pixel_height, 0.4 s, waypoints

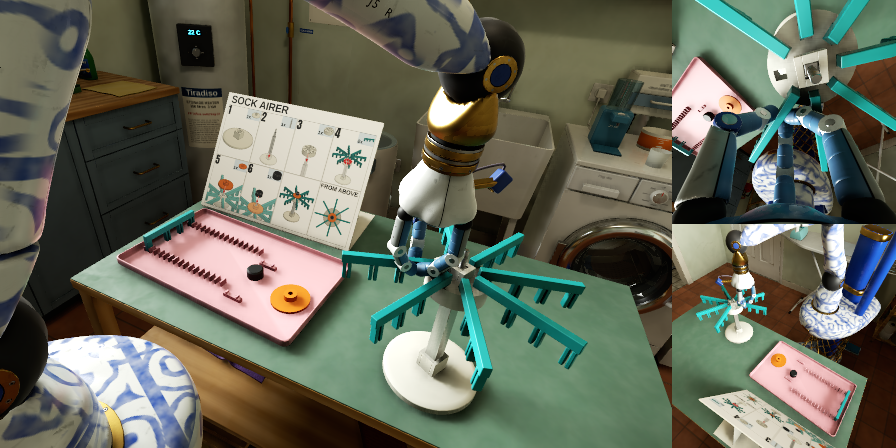R 127 299 395, -3 100 9, -12 9 -99, 4, tips 0 -16 146, 7 4 144, -4 4 145. Camera 514, 4 53 85, 100 -8 0

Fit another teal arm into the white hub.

R415263215500500500496t500511494i489493493m511492493
